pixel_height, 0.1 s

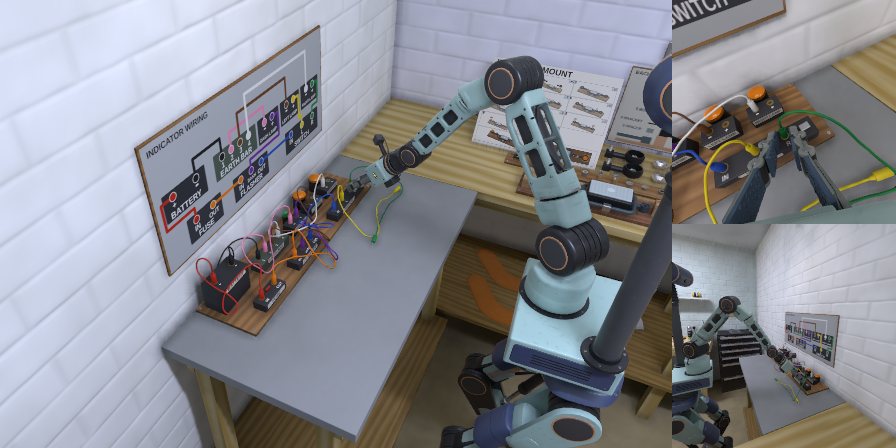R 60 945 1347, -53 70 48, 66 -1 75, 20. Base. Camera 1009, 0 63 77, 100 0 0

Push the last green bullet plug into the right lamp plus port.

R358181078500500499500 B500500500
